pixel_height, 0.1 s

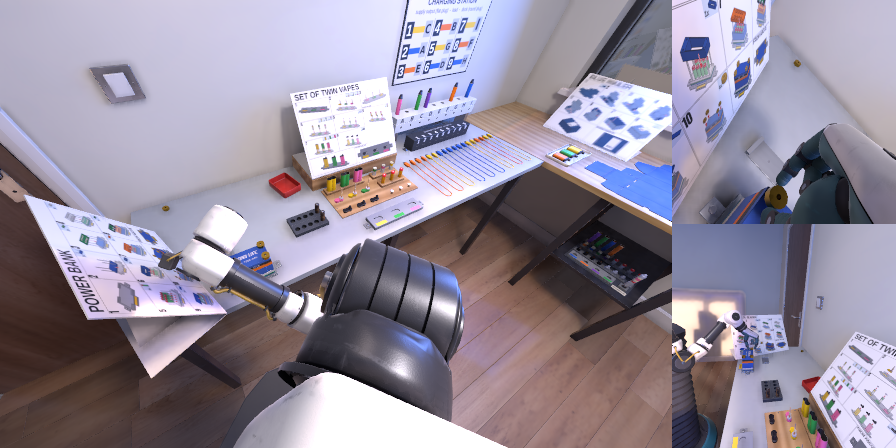R -284 544 365, 0 100 1, -70 -1 71, 13, tips 17 27 125, 16 66 125, 6 44 69, -10 42 61, -22 41 56. Base. Head -69 47. Camera 647, 2 74 67, 100 -3 0

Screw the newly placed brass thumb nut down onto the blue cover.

R220256103500500500495t486505500i513496500m500500500l500500500
